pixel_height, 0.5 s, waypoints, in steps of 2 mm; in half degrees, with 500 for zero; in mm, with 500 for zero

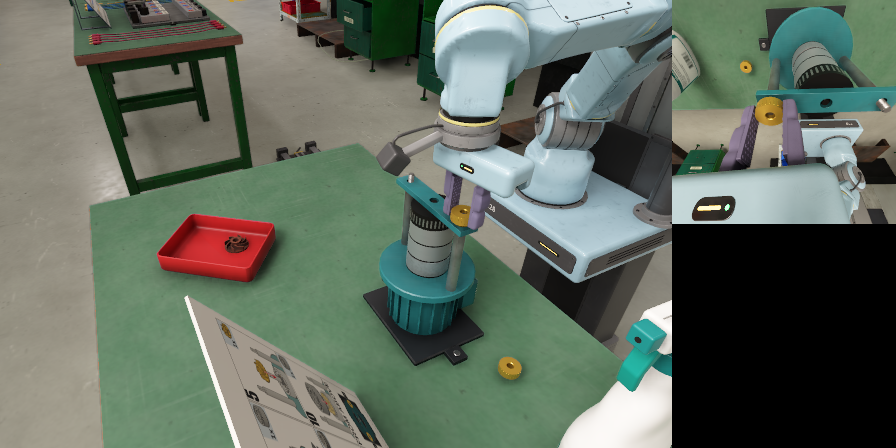R 138 306 460, 1 100 0, -59 0 81, 27. Camera 1364, -1 58 81, 100 2 0

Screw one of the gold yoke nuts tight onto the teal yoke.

R458203529500546500473
